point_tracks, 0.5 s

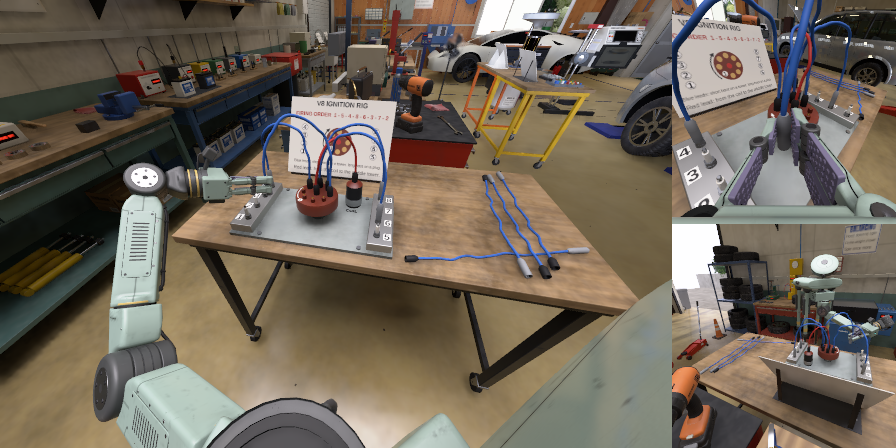R -196 -112 621, 82 -11 55, 53 48 -70, 16. Base. Head -29 41. Camera 1351, 0 -75 -66
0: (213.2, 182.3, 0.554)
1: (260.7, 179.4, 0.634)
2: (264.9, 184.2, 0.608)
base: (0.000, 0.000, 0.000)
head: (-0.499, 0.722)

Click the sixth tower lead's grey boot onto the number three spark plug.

0: (209.0, 162.2, 0.618)
1: (251.6, 160.4, 0.698)
2: (254.2, 162.7, 0.686)
head: (-0.498, 0.722)
